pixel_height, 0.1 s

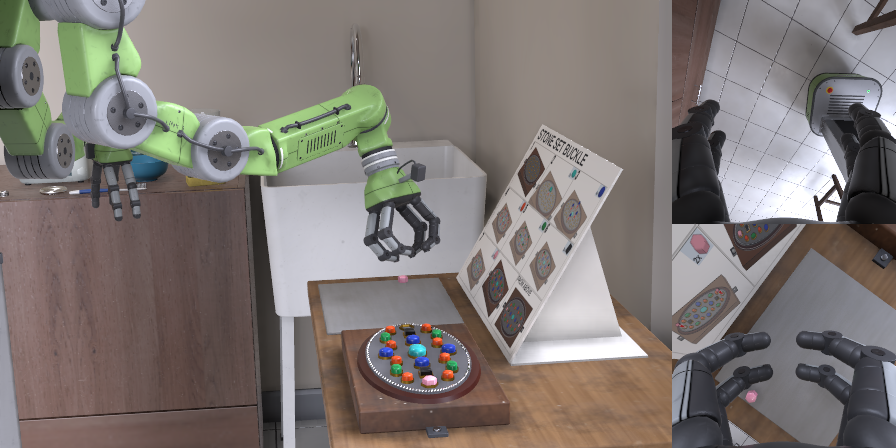R 105 470 1741, 28 91 -32, -75 -1 -66, 22, tips 18 -19 131, 18 19 130, -18 19 130, -18 -19 130. L -458 455 2163, 0 100 0, 48 0 -88, 126, tips 18 74 147, 18 -74 147, -18 -74 147, -18 74 147. Base. Camera 541, -1 23 97, 100 4 0

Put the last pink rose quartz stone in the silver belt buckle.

R410256059501491500499t500500501i500500500m500500500r500500500 L114206087 B500500500
